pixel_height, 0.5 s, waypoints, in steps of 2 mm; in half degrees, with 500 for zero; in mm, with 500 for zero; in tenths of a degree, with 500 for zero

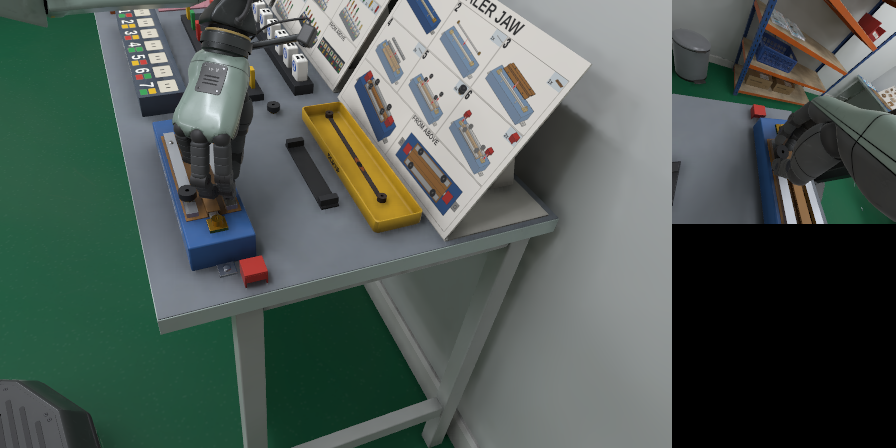R -118 483 605, 0 100 0, -25 0 -97, 23, tips 18 36 148, 31 77 150, 8 79 150, -13 52 67. Base. Camera 1361, 5 68 73, 100 -7 0

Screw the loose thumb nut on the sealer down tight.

R225177439500447500503t501498501i499501500m500501500r500497511 B500500500
